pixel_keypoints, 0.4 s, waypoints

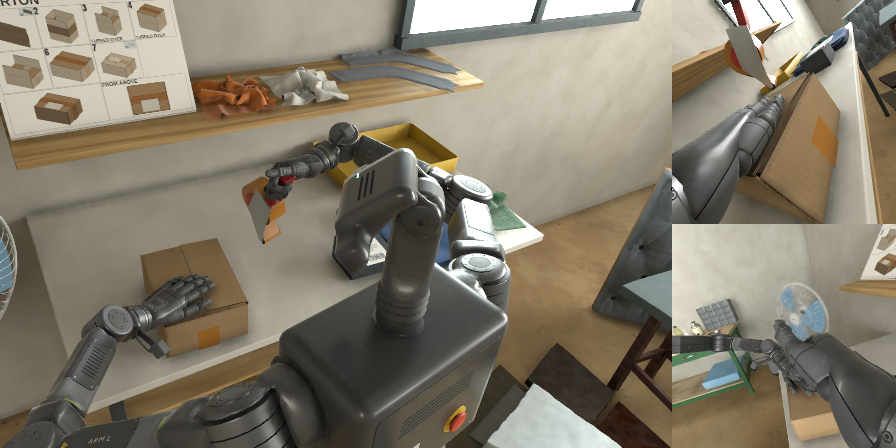R -111 -37 1175, -17 92 -36, -94 -26 -21, 0, tips 65 95 79, 22 45 74, 5 43 72, -12 45 74, -29 53 83. L -334 219 1249, 13 51 85, -50 77 -39, 30, tips 55 -104 74, 27 -145 95, 4 -153 102, -18 -145 97, -40 -123 85. Base. Camera 1805, 10 -80 -60

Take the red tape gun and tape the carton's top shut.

R452377517438444503430437504t498501501i500500498m500500496r500501498l500499497 L329614502343659502355635500t502500501i500501501m499503503r501502503l500500500 B500500500
